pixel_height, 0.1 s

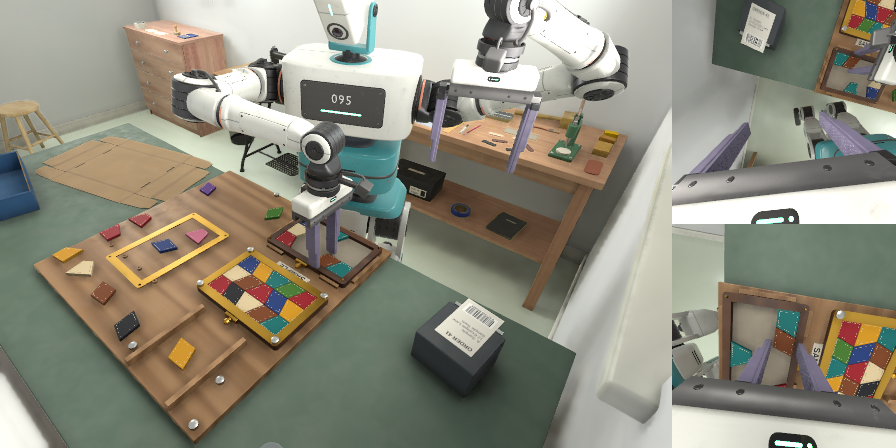R -16 562 623, 0 100 0, -62 0 -78, 47. L 257 341 647, 0 100 0, -96 0 27, 128. Base. Camera 602, 1 61 79, 100 -2 0

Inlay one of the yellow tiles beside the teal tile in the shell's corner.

R320250049500501500500 B500500500
